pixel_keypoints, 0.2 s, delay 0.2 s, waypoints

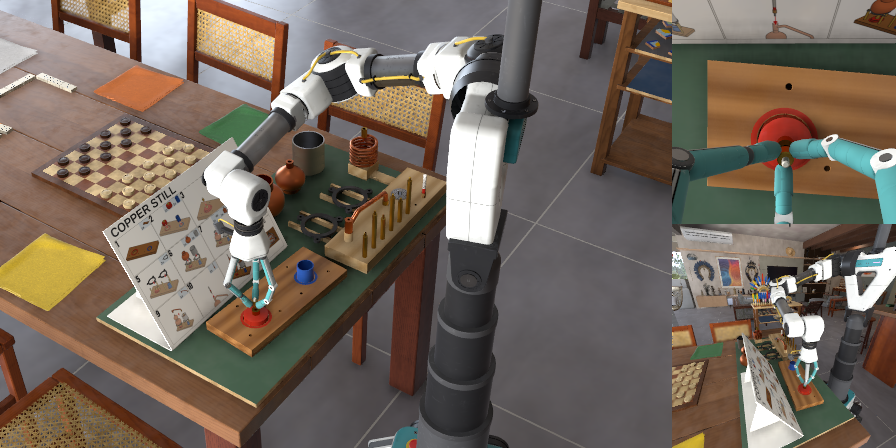R -178 167 2049, 0 78 62, 90 -27 35, 9, tips 0 -10 199, 10 7 199, -11 6 199. Base. Camera 1496, 0 -78 -63

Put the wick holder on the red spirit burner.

R415558504413621505422617503t500505498i492496497m509494496 B500501500
